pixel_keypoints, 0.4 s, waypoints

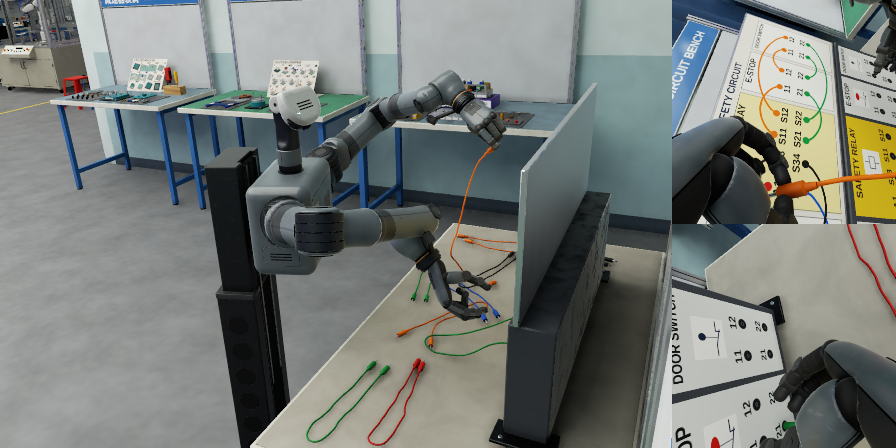R 334 169 1401, 98 21 -7, -22 96 -15, 36, tips 17 20 123, 26 73 125, 6 73 125, -13 40 67. L 418 -198 1588, 65 74 17, -6 -18 98, 0, tips 18 -33 108, 25 -56 108, 6 -45 64, -14 -43 56. Base. Camera 921, -6 -92 -39

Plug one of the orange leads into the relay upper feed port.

R591587514645584515639624514t500500500i500500500m500501500r500500500 L636395523653456517655457522t502492496i499509494m500500500r500501501 B500500500
